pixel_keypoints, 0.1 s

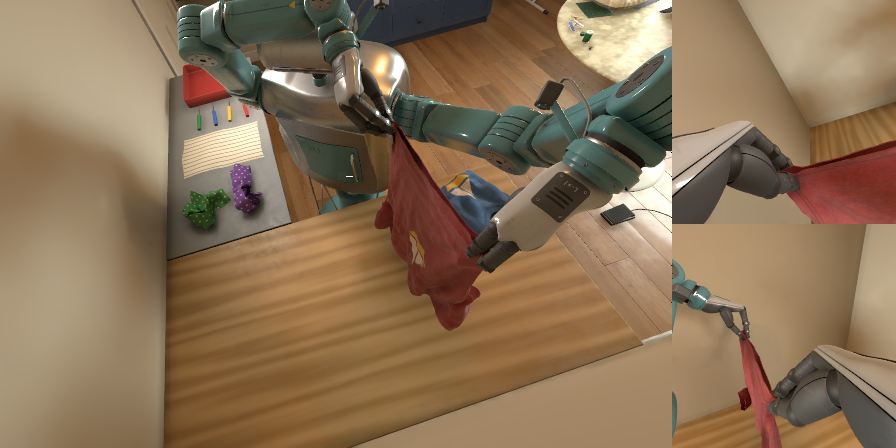R 88 -170 558, 70 62 35, -43 76 -48, 0, tips 16 39 124, 22 52 126, 5 44 124. L 184 35 409, -13 50 86, 72 -55 43, 0, tips 16 -39 125, 22 -52 126, 4 -46 125. Base. Camera 818, -12 -54 -83

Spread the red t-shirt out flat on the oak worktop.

R501272500t504537478i496472484m501490493 L708459500t505458475i496529484m502513491 B500500500
